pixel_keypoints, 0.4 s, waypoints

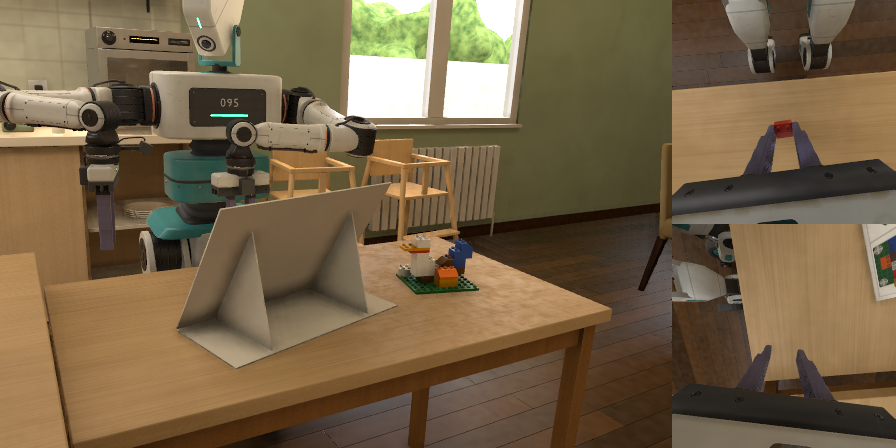R -482 35 1216, -4 97 26, 27 26 -93, 46. L -229 42 1376, -5 97 25, 84 -10 54, 30. Base. Camera 482, 4 -97 -26

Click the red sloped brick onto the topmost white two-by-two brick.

R270440500 L472428484473502482468504489 B500500500
